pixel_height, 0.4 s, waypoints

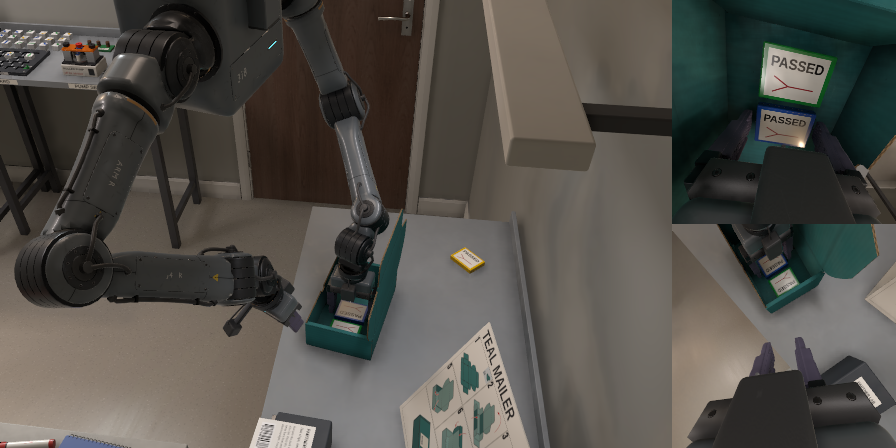R -91 978 866, 26 91 33, 79 0 -62, 32. L 44 1151 1049, 0 100 0, -95 0 30, 87. Base. Camera 1169, 0 64 77, 100 0 0

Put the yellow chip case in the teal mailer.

R288318191500500500500 L351292077501501500500 B500500500
